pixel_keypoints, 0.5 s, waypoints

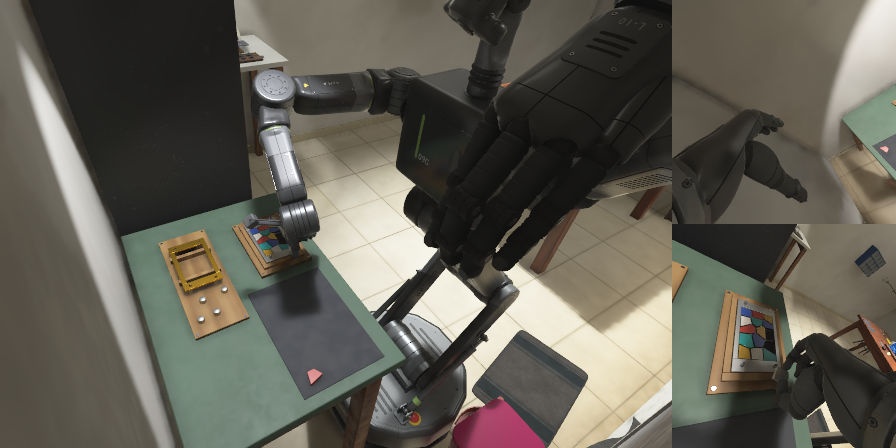R -103 63 1012, -6 73 68, -3 -68 73, 6, tips 16 31 107, 18 61 107, 7 44 65, -10 43 57, -22 41 52. L 122 -8 295, -6 75 65, 85 -30 43, 96, tips 15 12 123, 21 -106 124, 4 -106 125, -13 -107 122, -28 -104 102. Base. Camera 756, 6 -76 -65

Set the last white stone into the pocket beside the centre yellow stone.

R445460546445516546449511537t501504497i501495498m500500500r500499500l500500500 L737225501 B500500500
